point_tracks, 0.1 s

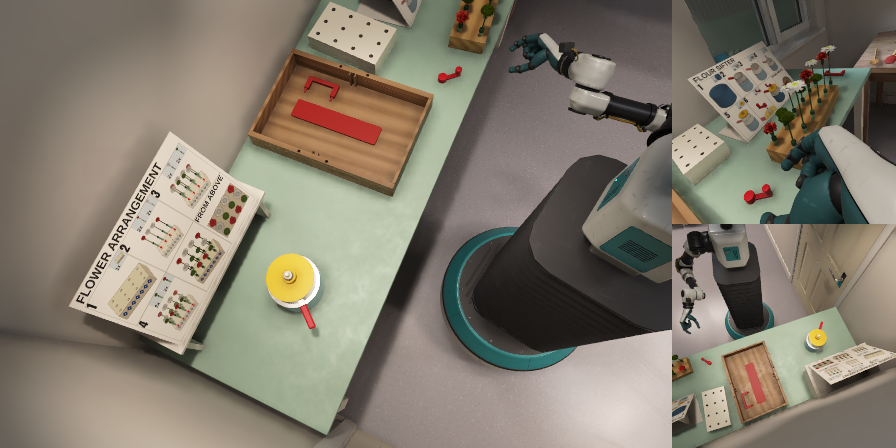R 474 -440 1362, -71 11 70, 12 -95 28, 31, tips 15 15 125, 15 79 125, 7 44 74, -10 40 66, -22 39 60. Base. Camera 1436, -10 -29 -95
0: (559.2, 41.2, 1.278)
1: (513.2, 65.8, 1.354)
2: (513.6, 49.1, 1.369)
3: (0.015, 0.015, 0.125)
4: (0.015, 0.079, 0.125)
5: (0.007, 0.044, 0.074)
6: (-0.010, 0.040, 0.066)
7: (-0.022, 0.039, 0.060)
base: (0.000, 0.000, 0.000)

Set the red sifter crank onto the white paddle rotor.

0: (556.3, 41.4, 1.288)
1: (510.8, 66.1, 1.364)
2: (511.1, 49.5, 1.378)
3: (0.015, 0.014, 0.125)
4: (0.016, 0.079, 0.126)
7: (-0.021, 0.039, 0.059)
